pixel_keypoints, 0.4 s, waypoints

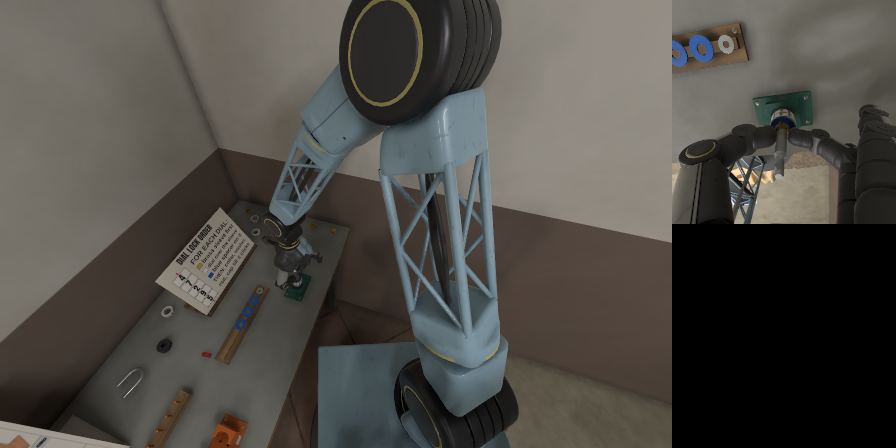R -132 172 832, -1 68 74, 50 -64 59, 12, tips 0 -21 159, 30 102 174, 0 15 161, -30 95 176. Base. Camera 819, 0 -65 -76

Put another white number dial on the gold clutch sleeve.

R453530449454572450461557458t500494500i500504498m500507500r500505497 B500500500
